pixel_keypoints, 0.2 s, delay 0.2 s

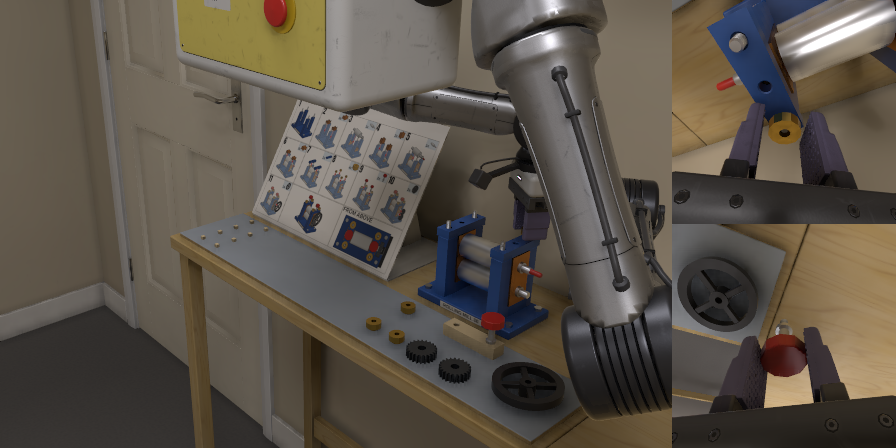R 345 138 1012, -1 91 41, 95 14 -29, 34. L 315 5 1264, -1 91 41, -13 -40 91, 33. Base. Camera 668, 1 -92 -40

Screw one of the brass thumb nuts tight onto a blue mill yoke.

R776533500755654495771658505 L700398500676497491707508509 B500500500
